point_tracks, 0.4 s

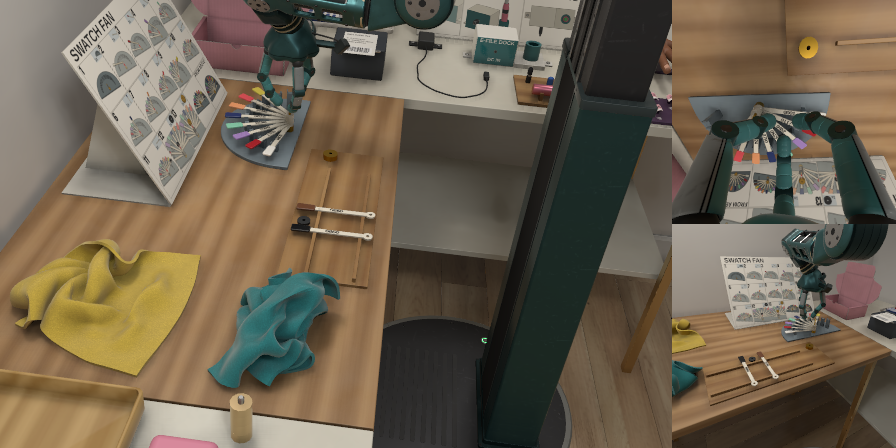R -87 -232 1412, -7 79 60, -64 43 -64, 23, tips 0 -20 153, 18 10 152, -17 10 153. Base. Camera 766, 7 -80 -60
0: (290.5, 38.1, 1.339)
1: (296.0, 94.9, 1.426)
2: (280.2, 102.5, 1.398)
3: (0.000, -0.020, 0.153)
4: (0.018, 0.010, 0.152)
5: (-0.017, 0.010, 0.153)
base: (0.000, 0.000, 0.000)

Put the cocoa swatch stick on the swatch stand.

0: (313.6, 69.7, 1.270)
1: (315.2, 126.9, 1.357)
2: (304.7, 137.5, 1.325)
4: (0.017, 0.010, 0.152)
5: (-0.018, 0.010, 0.152)
